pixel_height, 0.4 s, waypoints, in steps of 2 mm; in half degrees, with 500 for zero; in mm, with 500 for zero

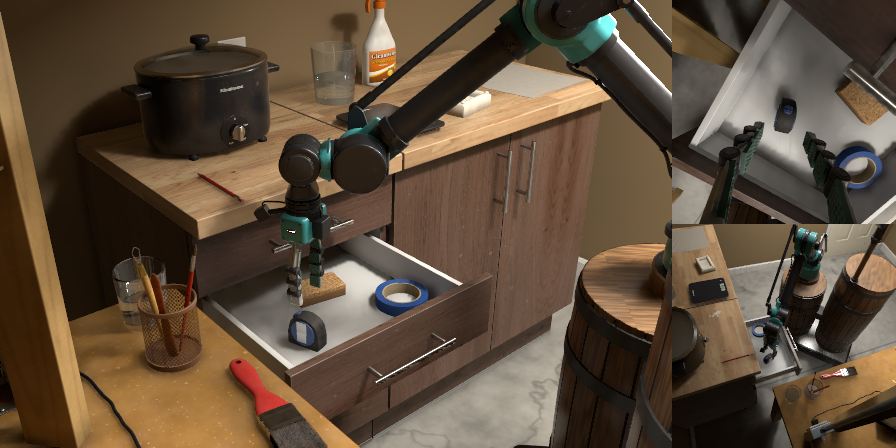R -68 709 1161, 0 100 1, 48 0 88, 60. Camera 1441, -1 45 89, 100 2 0

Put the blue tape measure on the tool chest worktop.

R307328316500505500500
